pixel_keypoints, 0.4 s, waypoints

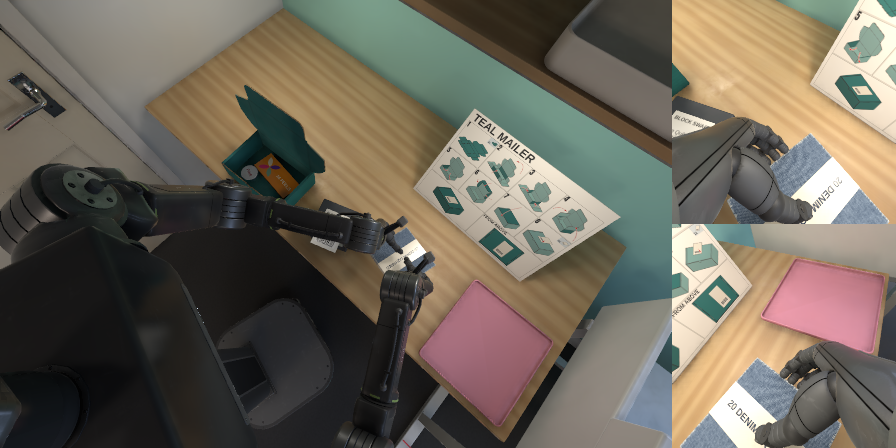R 201 115 802, 0 -41 91, 67 68 30, 55, tips 13 6 105, 17 73 105, 4 73 105, -10 73 102, -23 75 92. L 154 46 827, 63 52 59, 21 61 -76, 55, tips 12 -6 105, 18 -73 105, 3 -73 105, -10 -73 102, -23 -74 92. Base. Camera 1736, 1 -34 -94

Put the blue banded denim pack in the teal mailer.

R590609500570554502584576497t500500500i500500500m500490499r500500500l500500500 L533490498563538504555515491t500499500i500500500m501512498r500500500l500499500 B498502501
